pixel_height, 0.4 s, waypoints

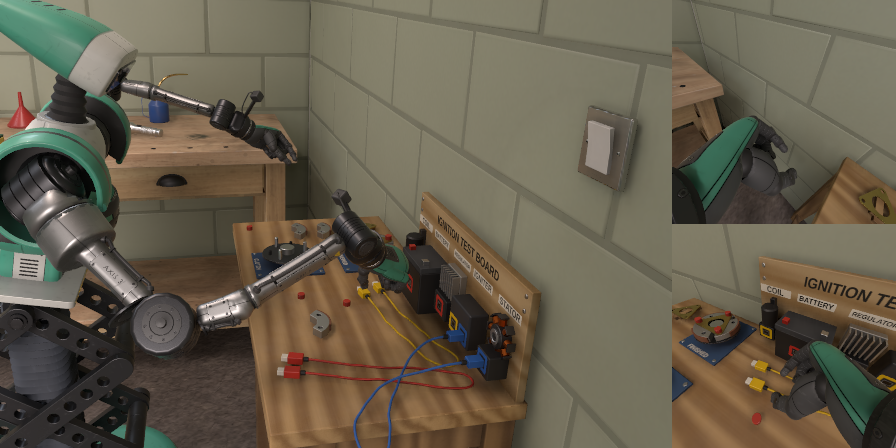R 92 543 1099, -21 85 48, 92 0 40, 15, tips 15 26 124, 15 68 125, 6 44 74, -10 40 66, -22 39 60. L -112 456 1670, 67 71 -22, -31 -1 -95, 15, tips 14 -26 124, 15 -68 125, 7 -43 74, -10 -41 66, -22 -39 60. Base. Camera 598, 1 36 93, 100 -3 0

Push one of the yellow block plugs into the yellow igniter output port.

R373282051500500500499t500500500i500500500m500500500r500500500l500499500 L289158142500500500501t499500500i500500500m500500500r500500500l500500500 B500500500
